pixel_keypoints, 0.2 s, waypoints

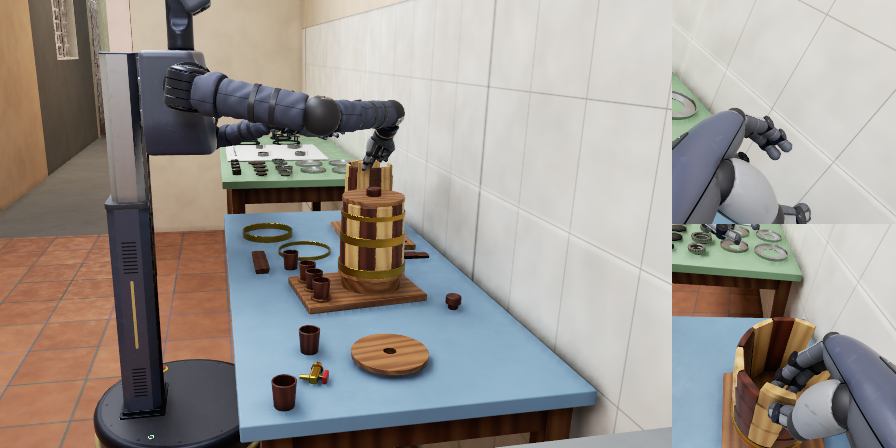R 90 -178 1821, -41 84 37, 28 -27 92, 5, tips 14 37 124, 23 58 125, 6 58 125, -10 43 56, -22 41 51. L 9 -313 2043, 90 41 -14, -31 39 -87, 54, tips 15 -12 124, 24 -81 125, 6 -81 125, -10 -40 66, -22 -40 59. Base. Camera 559, 2 -96 -27

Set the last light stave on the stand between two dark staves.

R545364500527417503529415498t501521492i498489496m500489495r500500500l501500501 L470342500498367498505357502t500500500i500500500m500500500r500500500l500500500 B500500500
